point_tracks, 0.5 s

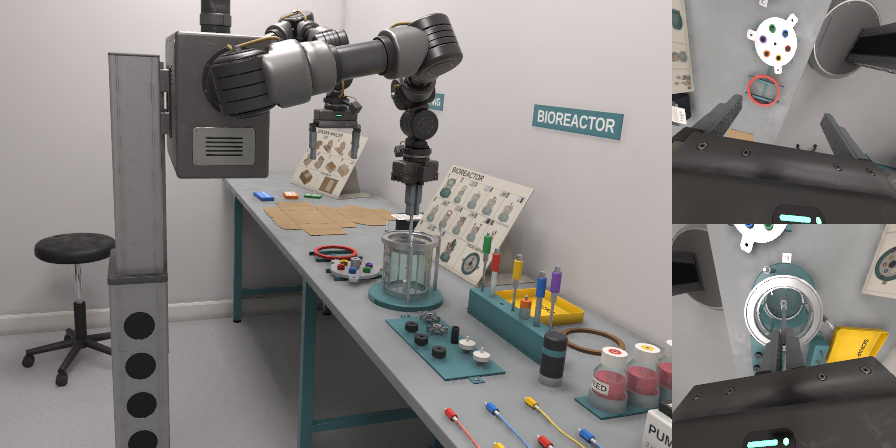R 185 -34 1536, -4 97 24, 81 -10 58, 7. L -6 -188 1722, -4 97 24, -92 5 -39, 110. Base. Camera 552, 5 -97 -24
0: (415.1, 159.9, 1.507)
1: (407.3, 209.6, 1.528)
2: (415.4, 208.6, 1.544)
10: (334.9, 108.9, 1.694)
11: (310.6, 153.9, 1.697)
12: (354.6, 153.4, 1.748)
base: (0.000, 0.000, 0.000)

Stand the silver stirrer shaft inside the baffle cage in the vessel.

0: (413.9, 172.3, 1.515)
1: (407.1, 221.5, 1.537)
2: (413.3, 220.7, 1.549)
10: (335.0, 108.9, 1.694)
11: (310.7, 153.9, 1.697)
12: (354.7, 153.4, 1.748)
